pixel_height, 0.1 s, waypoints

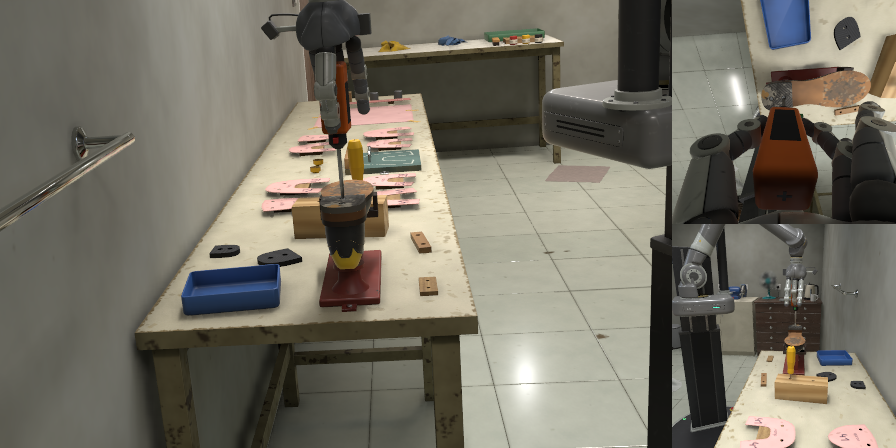R -17 209 1338, 0 100 2, 18 -2 98, 35, tips 0 -30 175, 30 105 172, 0 28 177, -30 95 176. Base. Camera 518, -2 28 96, 100 8 0

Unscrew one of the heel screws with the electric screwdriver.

R335117303500500499486t500524491i500503498m500463484r500500500 B500500500
